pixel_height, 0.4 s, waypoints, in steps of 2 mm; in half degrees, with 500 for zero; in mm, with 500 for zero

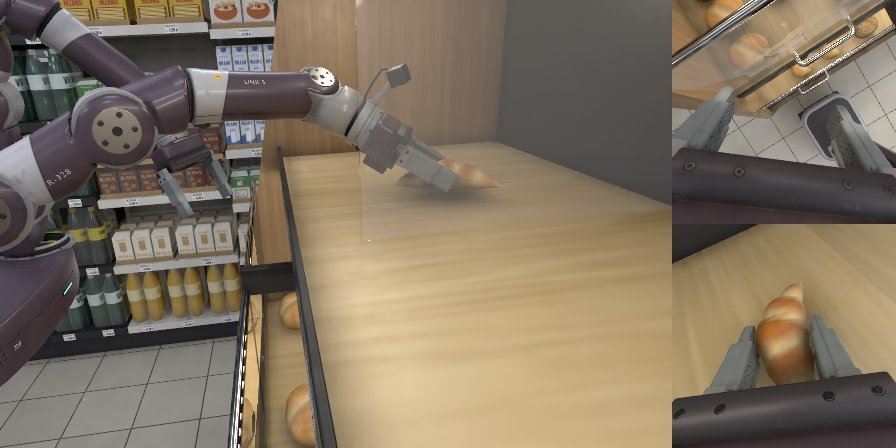R 153 173 652, 83 52 -18, -21 0 -98, 52. L -265 259 852, 40 90 -16, -54 10 -83, 94. Camera 1506, -2 35 94, 100 4 0

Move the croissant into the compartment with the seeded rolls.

R431153681499500495499 L205199624500500500500
